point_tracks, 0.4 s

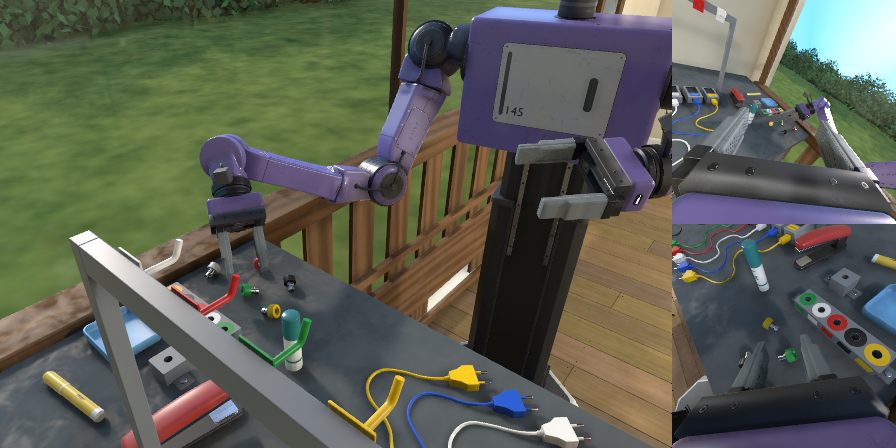R -151 71 842, 24 93 -30, -95 16 -26, 46. L 261 -58 647, -100 7 4, -2 -72 69, 94. Camera 548, -1 -86 -51
0: (233.1, 200.5, 0.878)
1: (264.8, 261.7, 0.851)
2: (225.9, 268.8, 0.834)
10: (630.7, 172.1, 0.642)
11: (523.9, 151.0, 0.686)
12: (550.1, 209.5, 0.607)

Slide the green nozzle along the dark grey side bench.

0: (235.1, 212.5, 0.886)
1: (266.1, 273.7, 0.858)
2: (227.5, 280.8, 0.842)
10: (630.8, 171.9, 0.642)
11: (524.0, 150.9, 0.686)
12: (550.2, 209.4, 0.607)
